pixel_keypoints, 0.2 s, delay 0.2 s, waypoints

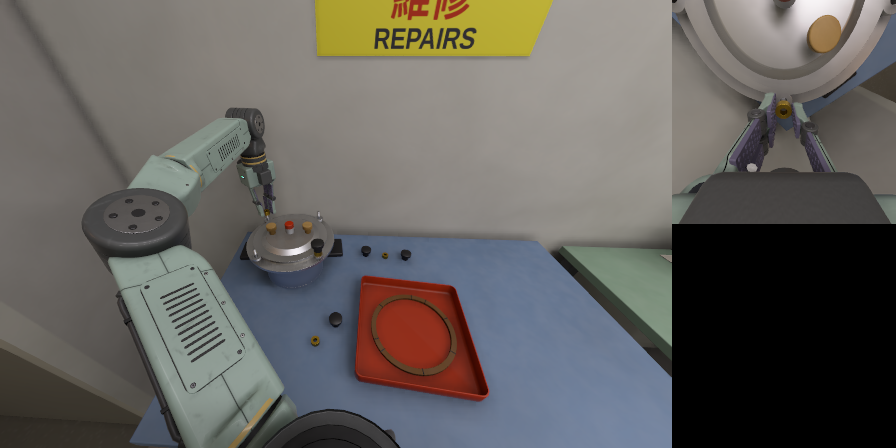R -217 -48 689, 0 79 61, -67 45 -59, 19. Base. Camera 561, 0 -79 -61

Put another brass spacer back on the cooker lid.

R422427511433478506425484514 B500500500
